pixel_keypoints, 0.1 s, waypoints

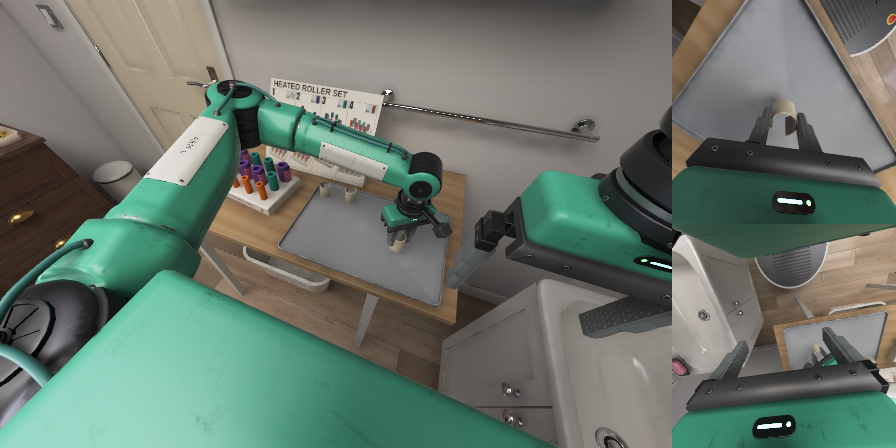R 179 70 215, -1 63 78, -92 -30 24, 110. L 166 39 593, 0 63 78, -96 21 -17, 36. Camera 558, 0 -63 -77

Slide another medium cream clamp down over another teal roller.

R823483504765649497613573502 L566425409545484431564483418
